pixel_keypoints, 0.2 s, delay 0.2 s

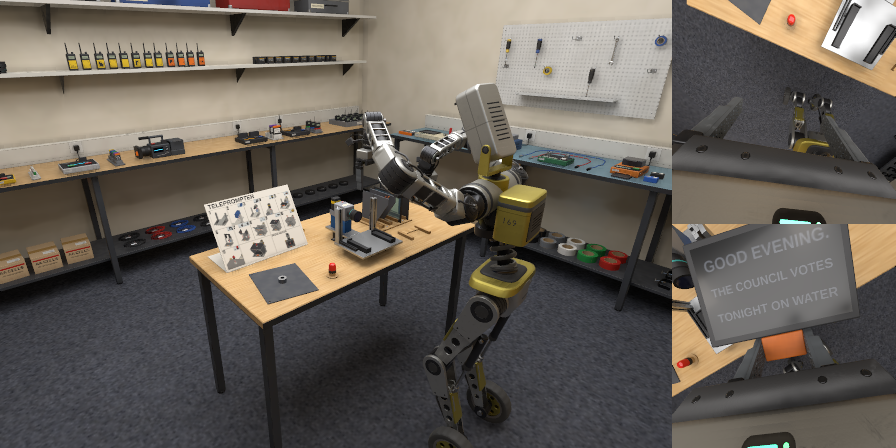R 351 -121 1791, -11 74 66, 93 -16 33, 50. L 122 -146 1444, 1 92 40, 67 -30 68, 110. Base. Camera 874, -1 -92 -39

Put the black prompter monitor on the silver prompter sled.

R587423499574457501586455498 L535385500545430500522443500 B526502583
